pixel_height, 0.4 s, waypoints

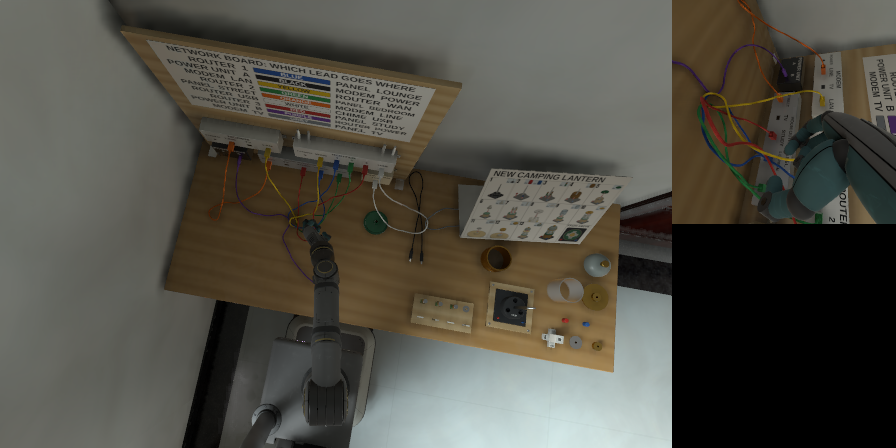R -34 1181 218, 34 81 48, -74 -8 67, 17, tips 14 19 91, 14 60 91, 5 37 62. Base. Camera 1356, 1 98 19, 100 -1 0

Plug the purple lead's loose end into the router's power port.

R322243125489587506501t500500499i500500500m500500499 B500500500
